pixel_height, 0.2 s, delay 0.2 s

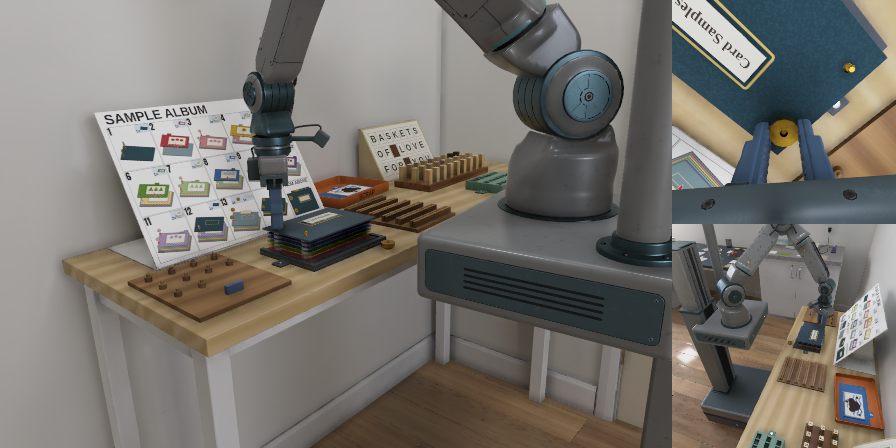R -117 271 938, -1 100 0, 10 0 -99, 23. Base. Camera 338, -1 29 96, 100 4 0

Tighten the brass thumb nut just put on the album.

R276219066499525499477 B500500500
